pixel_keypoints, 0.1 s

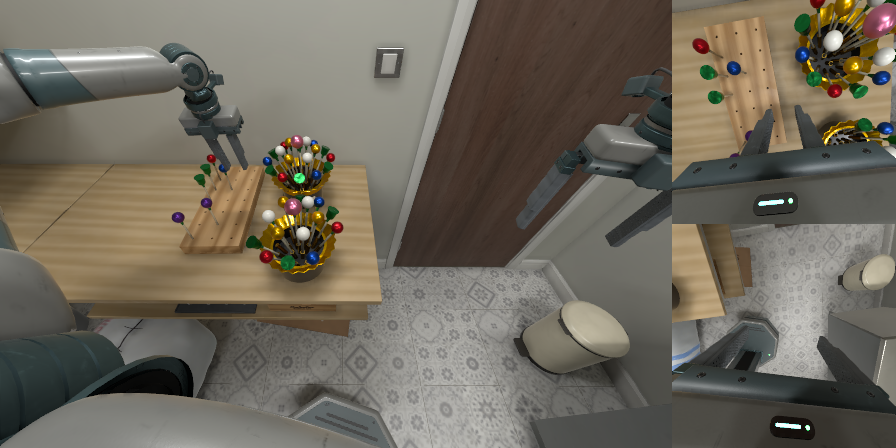R 395 7 419, 0 66 75, 96 21 -19, 128. L -288 -170 707, 5 54 84, 100 -2 -5, 40. Base. Camera 644, 0 -67 -75

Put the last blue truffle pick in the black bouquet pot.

R793418501682491500781519501 L373352578401404566381404564 B500500500
